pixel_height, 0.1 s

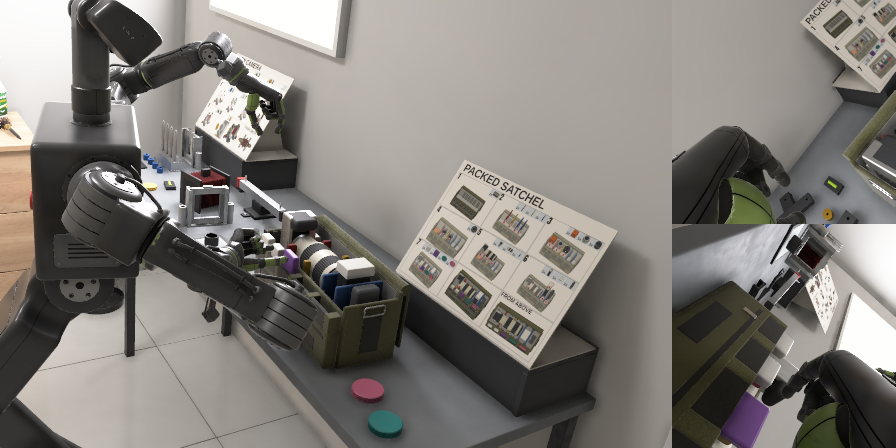R -55 653 1384, 88 4 47, -47 7 88, 37, tips 15 12 124, 15 83 126, 6 44 74, -10 41 66, -22 39 59. L -109 452 1650, 17 99 1, -97 17 -14, 14, tips 15 -26 124, 15 -68 125, 6 -43 74, -10 -40 66, -22 -39 59. Base. Camera 814, 5 38 92, 99 -12 0

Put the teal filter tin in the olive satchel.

R270244184500500500499t500500500i500500500m500500499r500500500l500500500 L268129362500500500500t500499500i500500500m500500500r500499499l500500500 B500500500
